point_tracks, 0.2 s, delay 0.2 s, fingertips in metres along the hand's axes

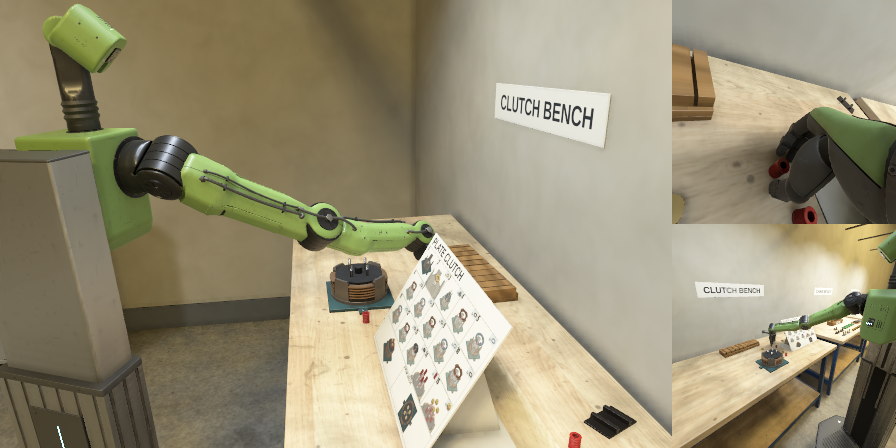R 309 229 1240, 5 95 32, 78 16 -60, 33, tips 15 23 125, 24 70 125, 6 71 125, -10 40 66. Base. Camera 646, -5 -95 -32
0: (456.7, 269.4, 1.202)
1: (445.9, 309.4, 1.256)
2: (465.0, 315.0, 1.224)
3 thumb: (0.015, 0.023, 0.125)
4 index: (0.024, 0.070, 0.125)
5 middle: (0.006, 0.071, 0.125)
6 ring: (-0.010, 0.040, 0.066)
base: (0.000, 0.000, 0.000)

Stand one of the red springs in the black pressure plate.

0: (456.8, 269.1, 1.202)
1: (448.0, 309.8, 1.252)
2: (463.0, 314.1, 1.227)
3 thumb: (0.015, 0.029, 0.125)
4 index: (0.024, 0.065, 0.125)
5 middle: (0.006, 0.065, 0.125)
